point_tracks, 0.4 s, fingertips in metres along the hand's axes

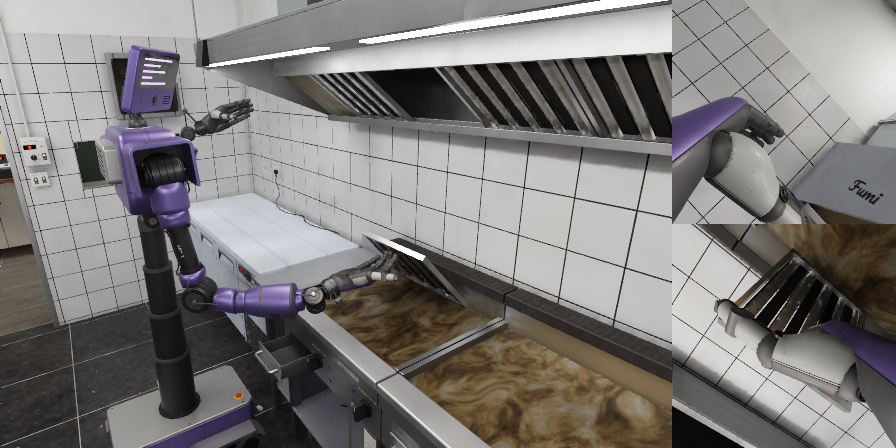R 164 88 1737, 41 -91 0, 73 33 60, 85, tips 184 94 126, 37 207 201, 6 204 202, -22 208 196, -54 204 162. L -545 -656 2418, 93 -8 -36, -24 62 -75, 168, tips 26 18 216, 37 -182 218, 7 -183 219, -22 -184 213, -49 -181 180. Camera 1845, -3 -95 -32
0: (362.6, 270.7, 1.738)
1: (365.9, 240.4, 1.706)
2: (383.0, 248.0, 1.769)
3 thumb: (0.184, 0.094, 0.126)
4 index: (0.037, 0.207, 0.201)
5 middle: (0.006, 0.204, 0.202)
6 ring: (-0.022, 0.208, 0.196)
7 little: (-0.054, 0.204, 0.162)
10: (222.6, 112.3, 2.460)
11: (233.2, 115.7, 2.347)
12: (246.5, 102.2, 2.488)
13 thumb: (0.026, 0.018, 0.216)
14 index: (0.037, -0.182, 0.218)
15 middle: (0.007, -0.183, 0.219)
16 ring: (-0.022, -0.184, 0.213)
17 little: (-0.049, -0.181, 0.180)

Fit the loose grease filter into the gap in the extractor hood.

0: (367.8, 275.3, 1.761)
1: (371.8, 245.1, 1.730)
2: (388.9, 253.8, 1.798)
3 thumb: (0.190, 0.086, 0.123)
5 middle: (0.006, 0.202, 0.203)
7 little: (-0.049, 0.204, 0.162)
10: (222.6, 112.4, 2.461)
11: (233.2, 115.7, 2.347)
12: (246.5, 102.2, 2.488)
